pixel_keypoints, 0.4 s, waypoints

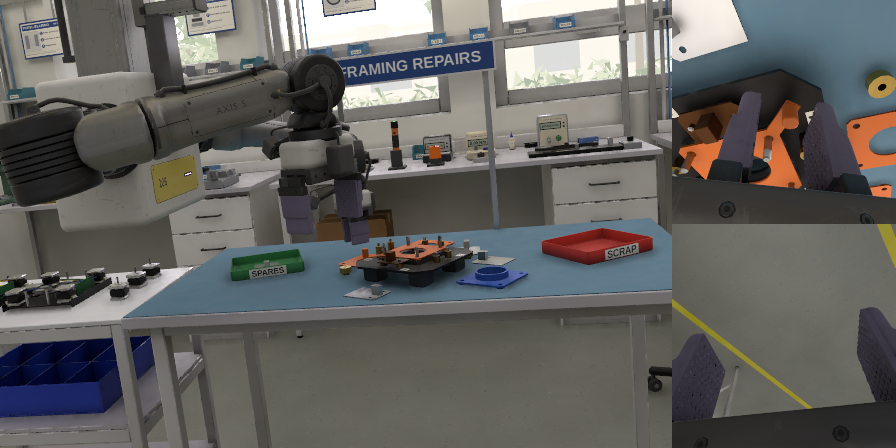R -14 -10 948, 12 98 18, 62 -21 75, 94. L 44 28 1554, 12 98 17, -35 -12 93, 33. Base. Camera 412, -12 -98 -18

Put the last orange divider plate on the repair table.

R478352499460501499514474499 L511434507514511507522516506 B500500500
